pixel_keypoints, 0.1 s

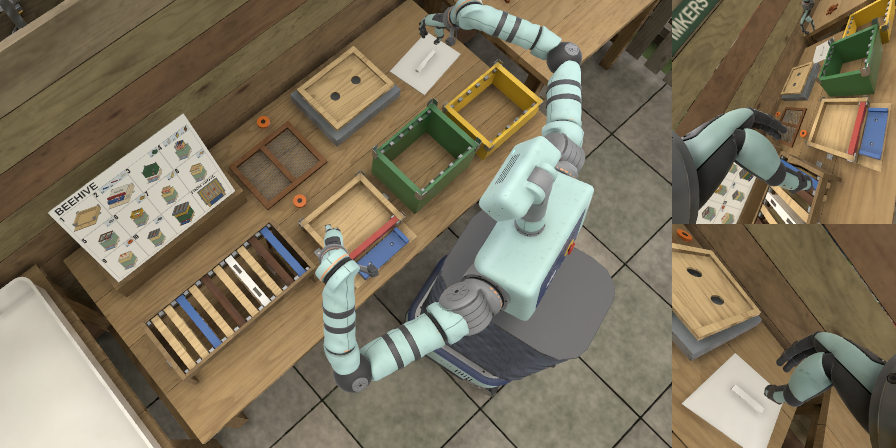R 289 -572 1840, 1 35 94, -77 -60 23, 30, tips 12 18 104, 18 60 105, 4 61 105. L -1 63 1418, 0 34 94, 18 93 -33, 66, tips 13 0 105, 18 -79 105, 4 -78 105. Base. Camera 1740, -1 -34 -94

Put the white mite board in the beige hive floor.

R599181525601226523586211524t500500500i500500500m500500500 L499514500502566499496511501t500500500i500500500m500500500 B500500500
